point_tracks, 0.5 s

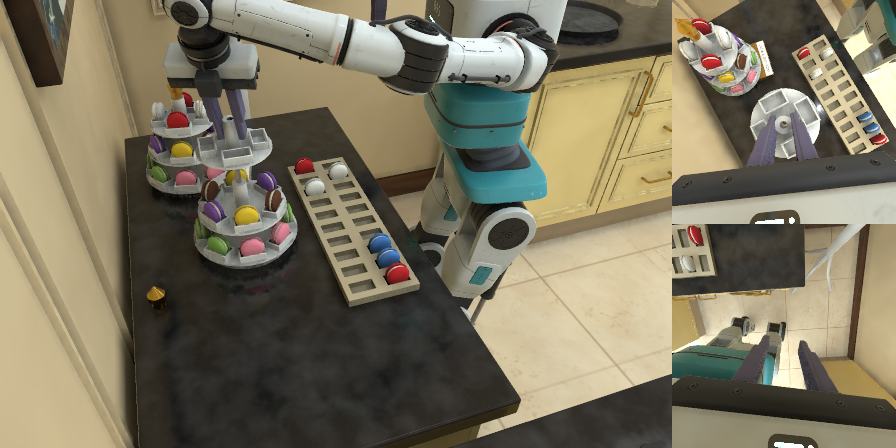R 101 -492 1303, 1 77 64, -10 -63 77, 50. L -176 -159 914, 3 51 86, 100 3 -6, 24. Base. Camera 707, -1 -77 -64
0: (379.2, -34.9, 1.227)
1: (379.3, 23.8, 1.276)
2: (374.6, 13.7, 1.330)
10: (214.8, 76.1, 0.811)
11: (243.4, 129.0, 0.913)
12: (217.9, 128.4, 0.915)
base: (0.000, 0.000, 0.000)

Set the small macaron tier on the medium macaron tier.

0: (379.2, -34.8, 1.227)
1: (379.3, 23.8, 1.276)
2: (374.6, 13.8, 1.330)
10: (220.1, 109.7, 0.846)
11: (240.4, 156.9, 0.949)
12: (229.1, 156.6, 0.950)
